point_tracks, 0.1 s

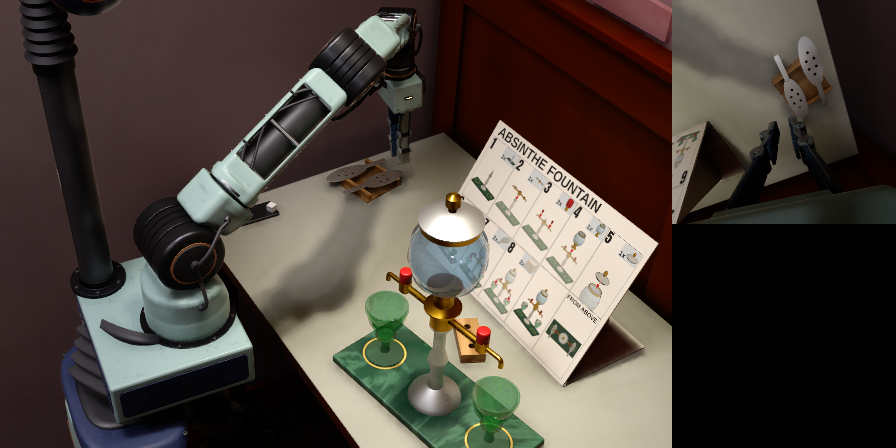R 128 -148 1942, 6 76 65, -35 -59 73, 19. Base. Camera 1222, 0 -77 -63
0: (397.6, 98.8, 1.864)
1: (402.8, 154.6, 1.928)
2: (394.9, 144.0, 1.956)
base: (0.000, 0.000, 0.000)

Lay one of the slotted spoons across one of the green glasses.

0: (388.9, 93.8, 1.911)
1: (395.8, 147.5, 1.977)
2: (386.8, 137.5, 2.004)
